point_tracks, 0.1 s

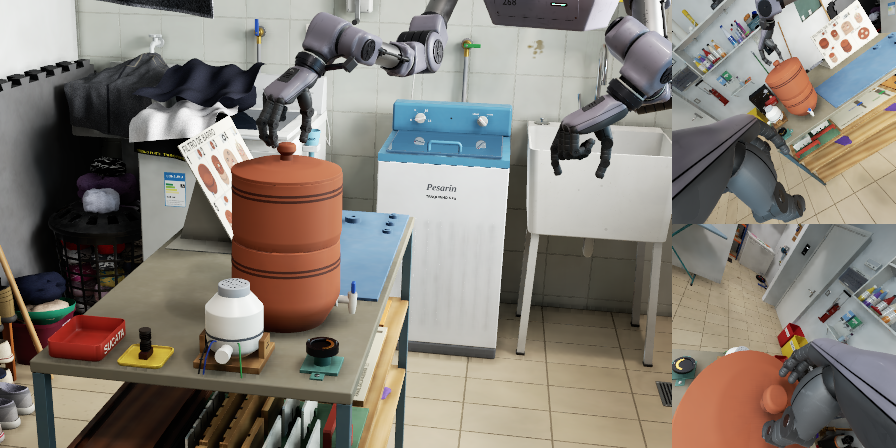R -94 -167 1834, -5 95 30, -77 16 -62, 60, tips 15 9 124, 24 84 125, 5 85 125, -11 40 66, -27 38 60. L 423 -94 1640, -2 96 29, 99 6 -12, 36, tips 16 -11 124, 24 -81 126, 5 -43 74, -11 -40 66, -27 -38 59. Base. Camera 754, 2 -96 -29
0: (289.1, 75.7, 1.798)
1: (303.1, 135.2, 1.859)
2: (270.2, 139.3, 1.809)
3: (0.015, 0.009, 0.124)
4: (0.024, 0.084, 0.125)
5: (0.005, 0.085, 0.125)
6: (-0.011, 0.040, 0.066)
7: (-0.027, 0.038, 0.060)
10: (584.6, 100.6, 1.605)
11: (594.5, 169.8, 1.637)
12: (561.6, 168.2, 1.644)
13: (0.016, -0.011, 0.124)
14: (0.024, -0.081, 0.126)
15: (0.005, -0.043, 0.074)
16: (-0.011, -0.040, 0.066)
17: (-0.027, -0.038, 0.059)
base: (0.000, 0.000, 0.000)

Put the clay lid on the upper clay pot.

0: (296.2, 62.0, 1.800)
1: (312.9, 121.5, 1.866)
2: (274.2, 126.1, 1.807)
3: (0.015, 0.001, 0.124)
4: (0.025, 0.093, 0.125)
5: (0.005, 0.093, 0.125)
7: (-0.027, 0.038, 0.059)
10: (584.7, 100.5, 1.605)
11: (594.5, 169.8, 1.637)
12: (561.7, 168.2, 1.644)
14: (0.024, -0.082, 0.126)
16: (-0.012, -0.041, 0.066)
